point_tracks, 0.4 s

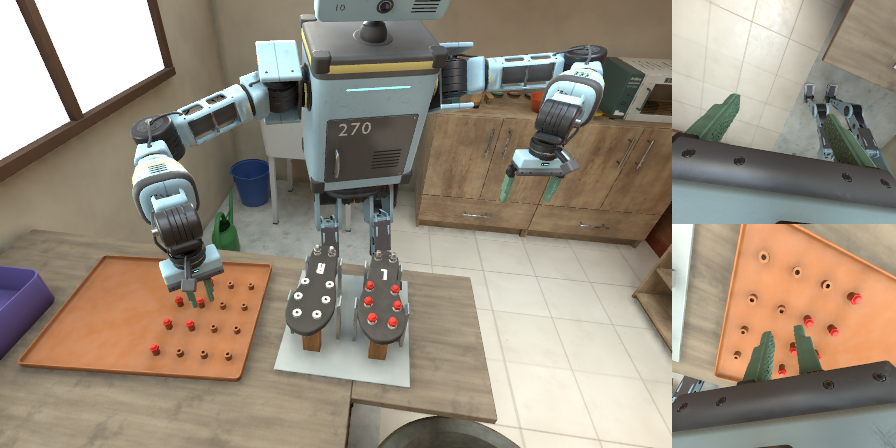R -295 164 812, -3 78 63, -85 31 -42, 25. L 483 -70 937, -1 78 62, -100 -1 -1, 100. Base. Camera 768, 1 -78 -62
0: (188.8, 258.3, 0.736)
1: (211.1, 293.2, 0.821)
2: (190.7, 301.2, 0.803)
10: (541.7, 152.9, 0.862)
11: (501.3, 195.3, 0.936)
12: (548.4, 195.6, 0.937)
base: (0.000, 0.000, 0.000)

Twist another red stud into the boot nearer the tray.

0: (147.9, 284.4, 0.727)
1: (173.6, 315.2, 0.816)
2: (154.3, 327.8, 0.790)
10: (541.7, 153.0, 0.862)
11: (501.3, 195.3, 0.936)
12: (548.4, 195.6, 0.937)
